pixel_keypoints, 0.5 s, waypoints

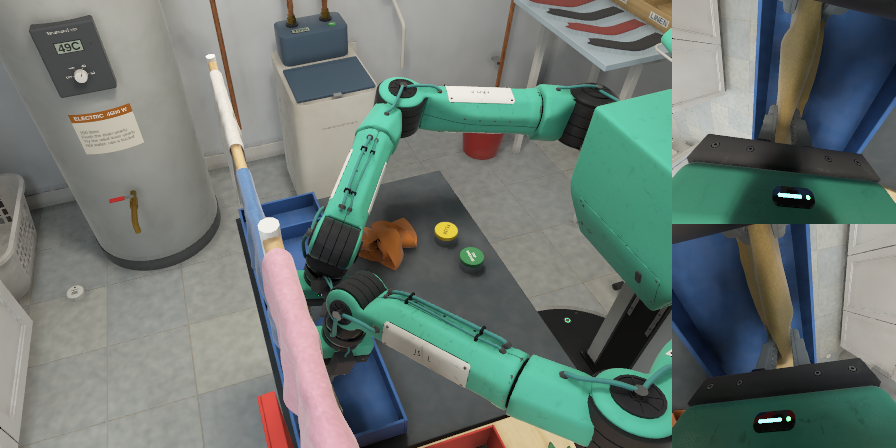R -61 183 1010, -29 73 62, -92 -2 -40, 20. L -27 266 928, -28 73 62, 92 2 40, 19. Base. Camera 923, -5 -70 -71

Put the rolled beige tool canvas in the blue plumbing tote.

R487582505477645502461646505 L506666505494726503476729505 B500500500
